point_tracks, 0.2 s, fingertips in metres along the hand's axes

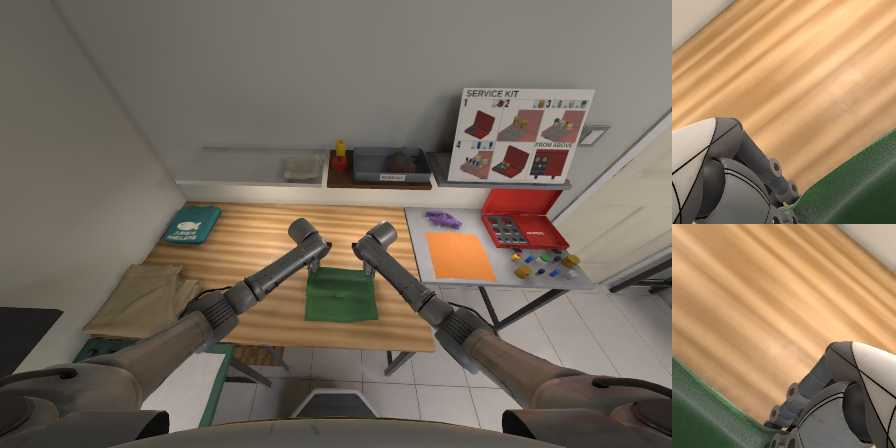R 125 185 892, -3 93 38, 1 -38 93, 0, tips 16 37 135, 26 53 135, 5 54 135, -11 51 131. L -83 177 898, -2 92 38, -12 38 -92, 1, tips 16 -38 135, 26 -55 136, 6 -55 137, -11 -51 131. Base. Head 0 48. Camera 847, 0 -67 -75
0: (369.2, 242.6, 0.846)
1: (366.8, 271.0, 0.882)
2: (366.2, 268.1, 0.901)
3 thumb: (0.016, 0.037, 0.135)
4 index: (0.026, 0.053, 0.135)
5 middle: (0.005, 0.054, 0.135)
6 ring: (-0.011, 0.051, 0.131)
10: (313.9, 240.3, 0.852)
11: (313.8, 268.5, 0.888)
12: (314.8, 265.7, 0.907)
13 thumb: (0.016, -0.038, 0.135)
14 index: (0.026, -0.055, 0.136)
15 middle: (0.006, -0.055, 0.137)
16 ring: (-0.011, -0.051, 0.131)
base: (0.000, 0.000, 0.000)
head: (-0.002, 0.839)

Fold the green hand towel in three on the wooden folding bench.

0: (369.2, 241.4, 0.863)
1: (366.8, 269.6, 0.896)
2: (366.2, 267.0, 0.915)
3 thumb: (0.023, 0.086, 0.109)
4 index: (0.018, 0.028, 0.122)
5 middle: (0.005, 0.040, 0.128)
10: (314.4, 239.2, 0.869)
11: (314.3, 267.4, 0.902)
12: (315.3, 264.8, 0.920)
13 thumb: (0.022, -0.084, 0.110)
14 index: (0.017, -0.027, 0.121)
15 middle: (0.005, -0.038, 0.127)
16 ring: (-0.011, -0.052, 0.131)
